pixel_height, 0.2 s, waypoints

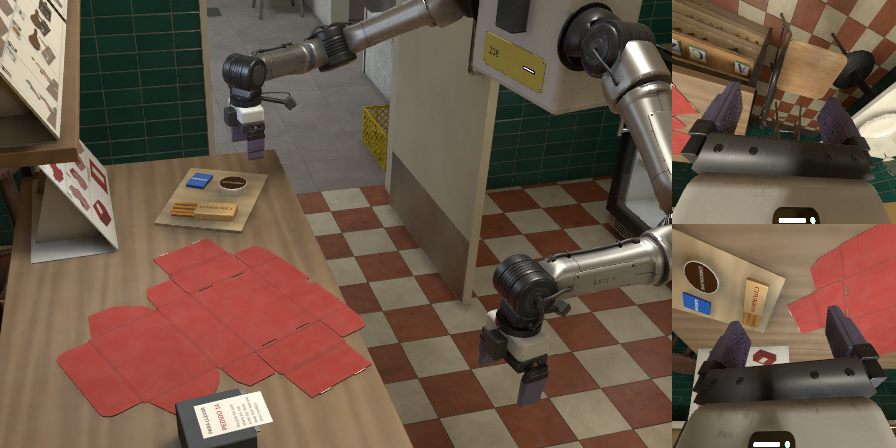R -185 789 1665, 0 100 0, 42 0 -91, 94. L 292 854 969, 0 100 0, 42 0 -91, 94. Base. Camera 1022, 1 51 86, 100 -2 0

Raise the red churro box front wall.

R246143234500500500500 L507374166500500500500 B501510511
